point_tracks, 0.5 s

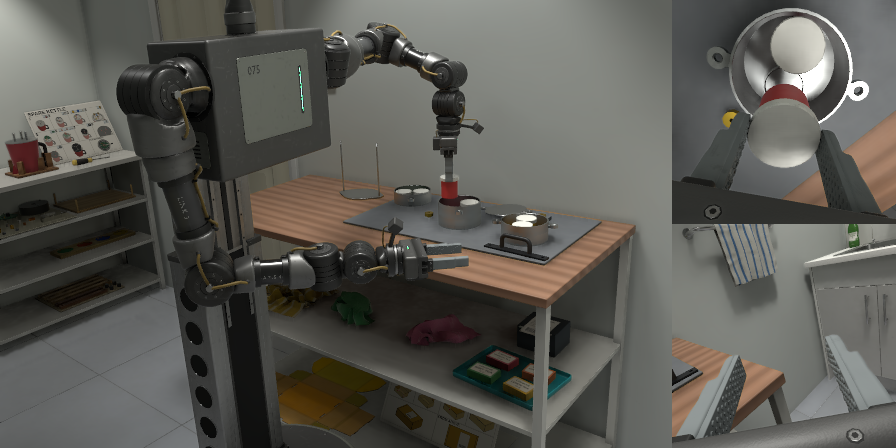R 257 64 1354, 100 -7 -1, 2 32 -95, 64. L 329 -142 1883, 6 95 32, -18 32 -93, 53. Base. Camera 1438, -7 -95 -32
0: (400.8, 257.9, 1.355)
1: (454.2, 246.8, 1.394)
2: (462.1, 261.3, 1.314)
10: (447.8, 133.4, 1.845)
11: (447.9, 177.4, 1.850)
12: (448.4, 171.1, 1.917)
base: (0.000, 0.000, 0.000)

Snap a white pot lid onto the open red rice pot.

0: (400.8, 258.0, 1.355)
1: (454.2, 246.8, 1.394)
2: (462.1, 261.3, 1.314)
10: (447.7, 143.5, 1.855)
11: (447.8, 186.8, 1.865)
12: (448.3, 181.2, 1.921)
